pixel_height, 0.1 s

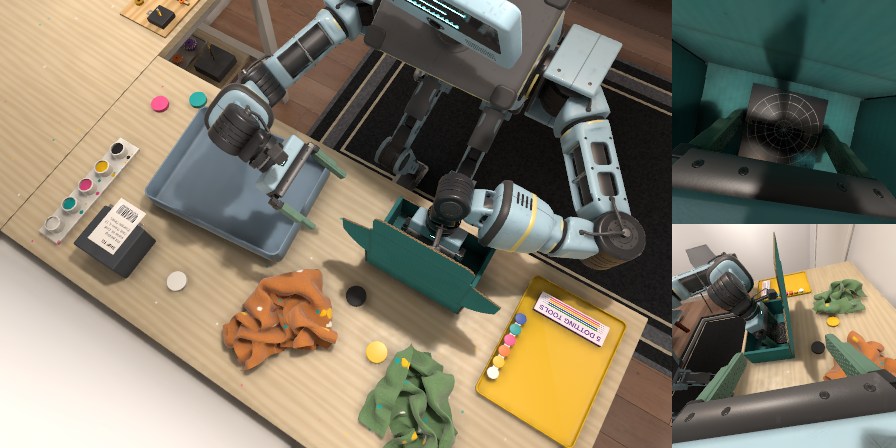R -70 894 405, 73 54 -41, -48 -2 -88, 110. L 137 1106 349, -19 94 -29, -84 0 54, 110. Base. Camera 1124, -5 93 37, 100 5 0

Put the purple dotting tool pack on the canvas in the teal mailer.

R323197230 L424256029500500500500 B500500500
